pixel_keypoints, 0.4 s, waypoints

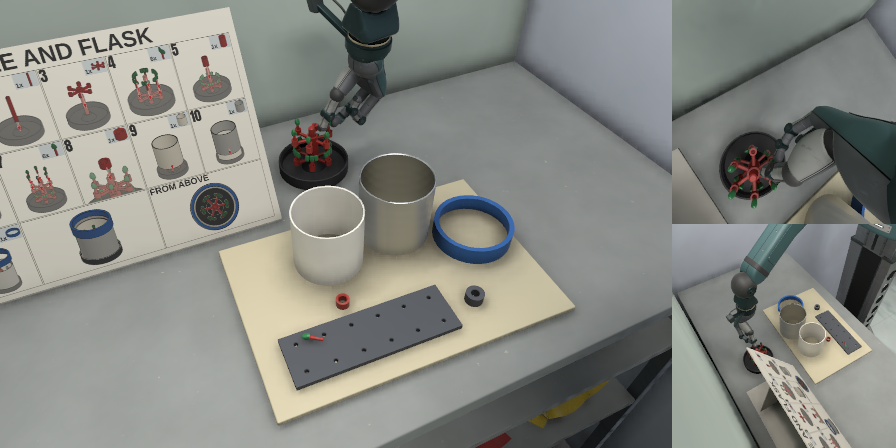R 3 -152 853, -51 79 35, 60 3 80, 4, tips 22 21 125, 20 39 113, 6 40 64. Base. Camera 573, -1 -70 -72

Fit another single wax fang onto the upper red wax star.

R545259494498356500506359495t500501500i500500500m500500500 B500500500
